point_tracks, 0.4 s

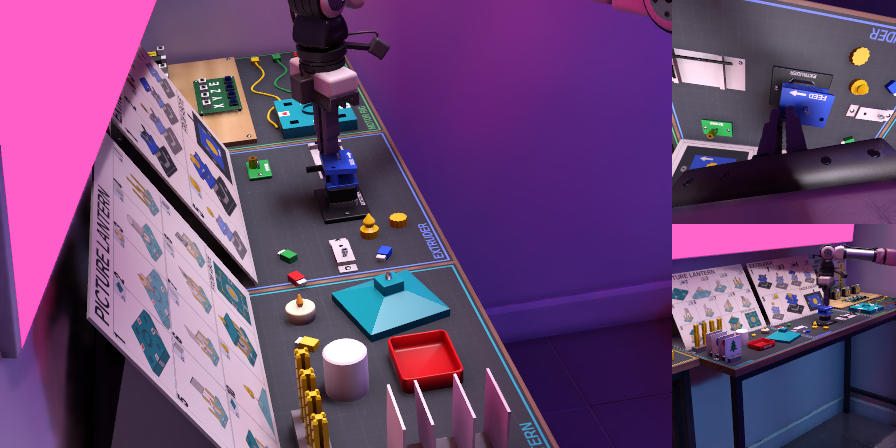R -12 -114 1610, 6 88 48, 52 38 -76, 7. Camera 763, -7 -87 -48
0: (321.5, 64.6, 1.552)
1: (322.2, 140.4, 1.620)
2: (331.8, 146.4, 1.600)

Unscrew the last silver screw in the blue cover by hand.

0: (321.8, 64.2, 1.553)
1: (321.5, 137.7, 1.628)
2: (333.4, 148.1, 1.594)
